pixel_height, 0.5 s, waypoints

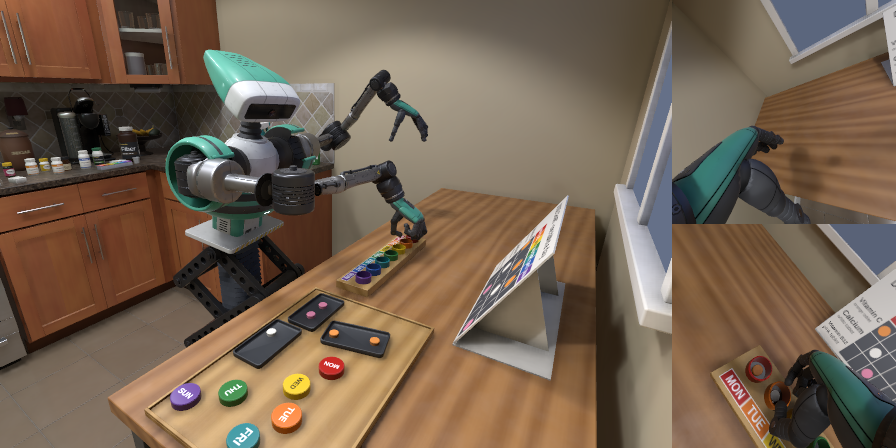R 212 421 1021, -12 99 3, 97 13 -22, 13, tips 18 27 107, 17 67 108, 6 44 74, -10 40 66, -21 39 59. L 258 156 1334, 1 100 0, -100 1 1, 96, tips 15 12 123, 21 -106 124, 4 -106 125, -13 -107 122, -28 -104 102. Base. Camera 464, 0 34 94, 100 0 0

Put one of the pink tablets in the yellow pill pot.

R373259051500467500499i500500500m500500500r500500500l500500500 L407137309
